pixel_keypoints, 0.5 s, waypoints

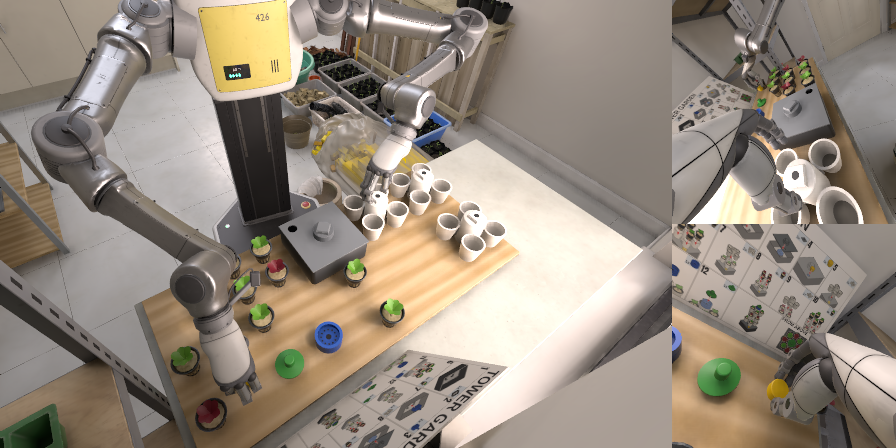R -172 296 685, -3 65 76, 42 70 -58, 24, tips 15 28 134, 26 68 136, 7 68 135, -11 43 66. L 108 -97 945, -3 65 76, 57 -61 55, 76, tips 11 -5 134, 25 -96 136, 7 -96 135, -11 -43 71. Camera 795, 3 -65 -76

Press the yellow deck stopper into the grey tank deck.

R409593498416631492421651505t501512497i499492498m500495498r500502495 L546395516548435512532462518t500500500i500500500m500500500r500500500
